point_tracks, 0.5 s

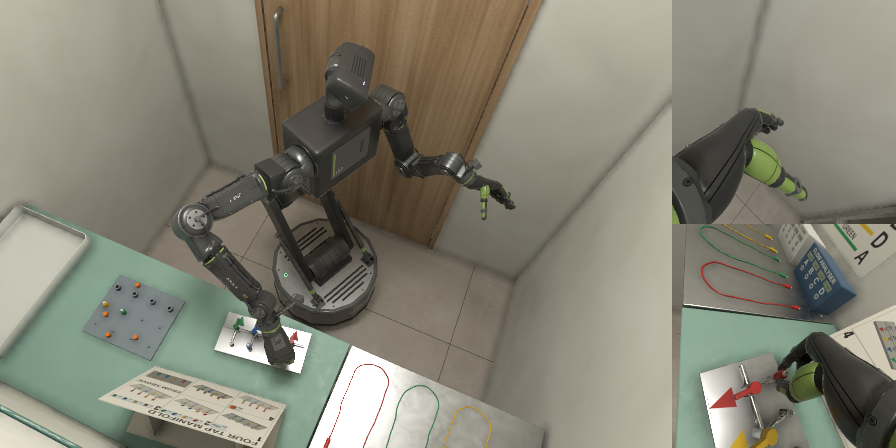R -148 397 1481, -3 50 86, 44 78 -44, 2, tips 13 35 124, 17 58 125, 6 46 63, -10 42 56, -22 41 51. L 532 -43 1619, 32 95 3, -89 31 -32, 96, tips 15 12 123, 21 -106 124, 4 -106 125, -13 -107 122, -28 -104 102. Base. Camera 1542, 3 -50 -86
0: (283.2, 343.6, 1.377)
1: (284.2, 352.1, 1.485)
2: (287.1, 358.6, 1.476)
3: (0.013, 0.035, 0.124)
4: (0.017, 0.058, 0.125)
5: (0.006, 0.046, 0.063)
6: (-0.010, 0.042, 0.056)
7: (-0.022, 0.041, 0.051)
10: (485.7, 175.3, 1.615)
11: (483.0, 215.4, 1.600)
12: (510.8, 204.7, 1.637)
13: (0.015, 0.012, 0.123)
14: (0.021, -0.106, 0.124)
15: (0.004, -0.106, 0.125)
16: (-0.013, -0.107, 0.122)
17: (-0.028, -0.104, 0.102)
base: (0.000, 0.000, 0.000)

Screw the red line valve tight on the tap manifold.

0: (283.4, 343.7, 1.378)
1: (286.3, 352.6, 1.486)
2: (284.5, 359.1, 1.475)
3: (0.019, 0.051, 0.119)
4: (0.019, 0.042, 0.119)
5: (0.006, 0.045, 0.064)
10: (485.9, 175.4, 1.615)
11: (483.2, 215.5, 1.600)
12: (511.0, 204.7, 1.637)
